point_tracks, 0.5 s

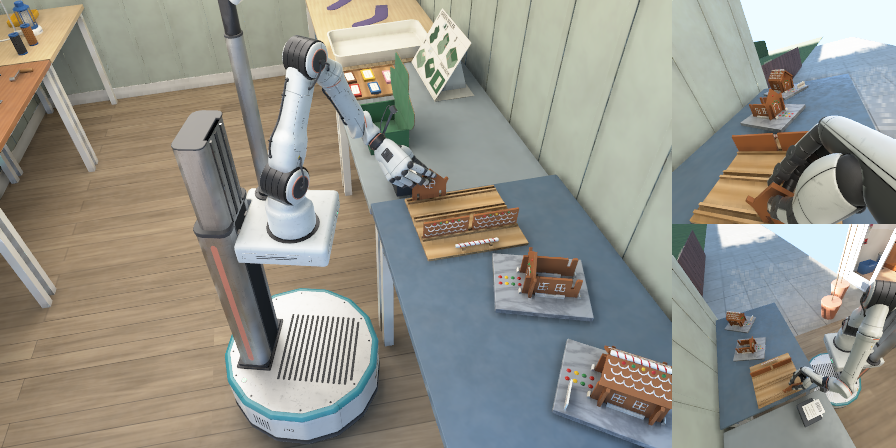R 315 -167 1756, 81 38 45, 11 65 -75, 5, tips 21 48 177, 34 74 179, 9 76 178, -14 57 93, -30 55 85. Base. Camera 1218, -8 -73 -68
0: (400.8, 158.6, 1.702)
1: (426.3, 171.9, 1.765)
2: (428.1, 176.2, 1.746)
3: (0.021, 0.048, 0.177)
4: (0.034, 0.074, 0.179)
5: (0.009, 0.076, 0.178)
6: (-0.014, 0.057, 0.093)
7: (-0.030, 0.055, 0.085)
base: (0.000, 0.000, 0.000)

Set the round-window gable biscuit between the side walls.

0: (402.5, 148.9, 1.666)
1: (428.2, 162.8, 1.730)
2: (429.8, 166.3, 1.716)
3: (0.022, 0.060, 0.174)
4: (0.033, 0.071, 0.176)
5: (0.008, 0.073, 0.176)
6: (-0.014, 0.057, 0.086)
7: (-0.029, 0.056, 0.078)
